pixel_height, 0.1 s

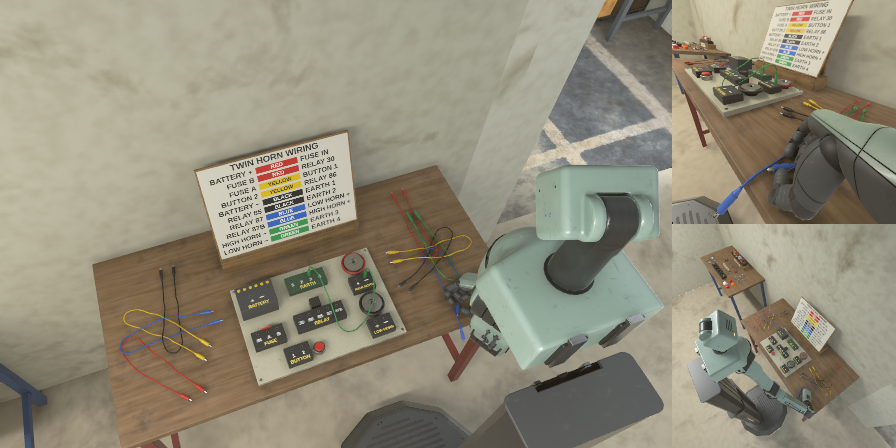R 425 1574 744, -35 88 -32, -76 -7 64, 12, tips 23 35 128, 23 78 130, 8 52 89, -14 49 80. Base. Camera 1574, 2 83 56, 100 -3 0

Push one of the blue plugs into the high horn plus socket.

R455308000500500500501t498499501i500500500m500500499r500500499
